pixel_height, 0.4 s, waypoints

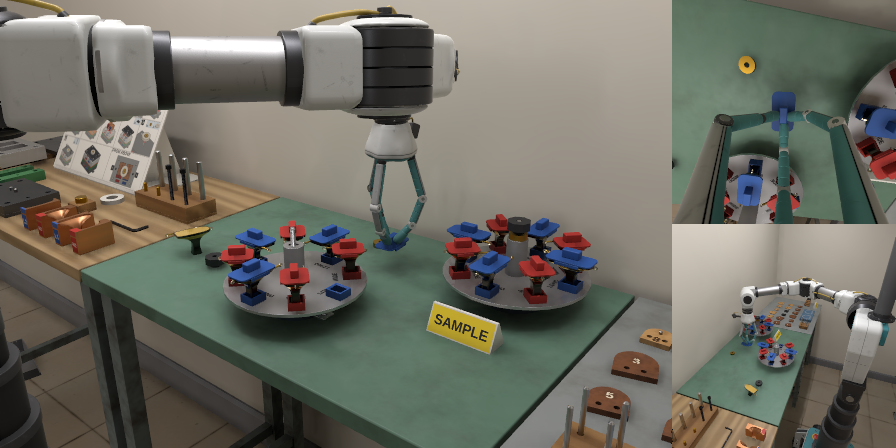R 83 435 1049, 0 100 0, 47 0 -88, 8, tips 0 -13 199, 8 5 200, -8 4 199. Base. Camera 496, -1 36 93, 100 3 0

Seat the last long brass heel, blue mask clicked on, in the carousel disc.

R330215091500519498492t500509497i488490495m510495497 B500500500
